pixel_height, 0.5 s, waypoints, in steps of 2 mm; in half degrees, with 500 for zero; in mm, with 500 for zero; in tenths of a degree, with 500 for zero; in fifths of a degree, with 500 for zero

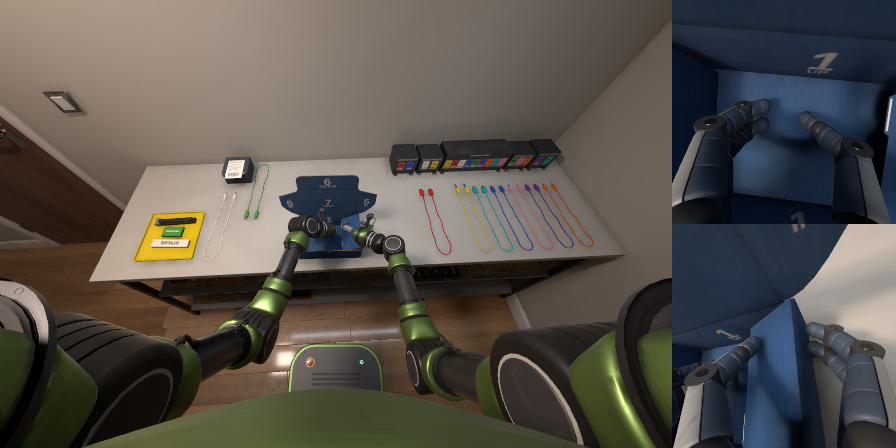R 76 829 516, -21 61 76, 96 29 3, 49, tips 0 -33 145, 12 32 146, -12 33 146. L -56 873 502, -9 91 41, 100 8 4, 31, tips 0 24 146, 12 -23 147, -12 -23 147. Base. Head 0 58. Camera 1696, 0 85 53, 100 0 0

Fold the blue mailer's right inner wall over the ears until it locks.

R354225425498500474484t500509499i500492499m500492500 L322234404499500499502t500502501i500500500m500502502 B500500500 E501500
